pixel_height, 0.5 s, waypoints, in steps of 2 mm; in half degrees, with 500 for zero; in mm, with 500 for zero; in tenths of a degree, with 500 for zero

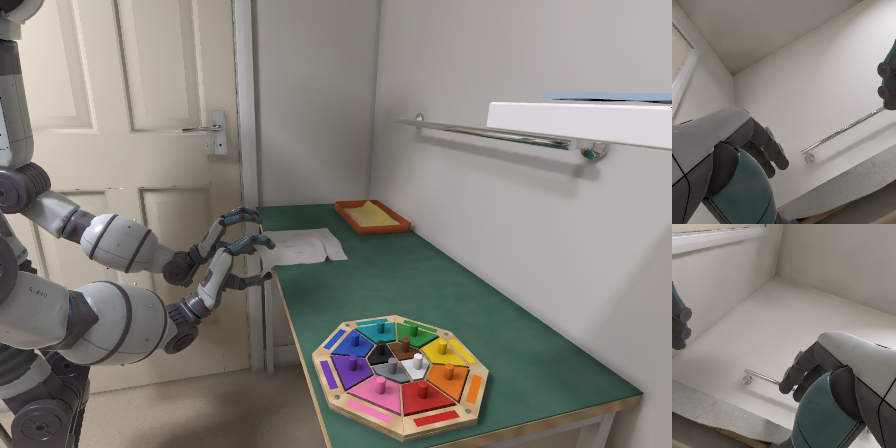R -163 381 853, 84 4 54, 4 -100 2, 63, tips 21 16 153, 30 100 154, 6 100 154. L -221 381 1039, 98 5 19, -5 100 -1, 64, tips 21 -16 153, 30 -100 154, 6 -100 154. Base. Camera 1128, 1 31 95, 100 -3 0

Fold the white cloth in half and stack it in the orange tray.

R263261372500500500487t500507500i500494500m500494500 L255234372500500500488t500494500i500506500m500507500 B500500500
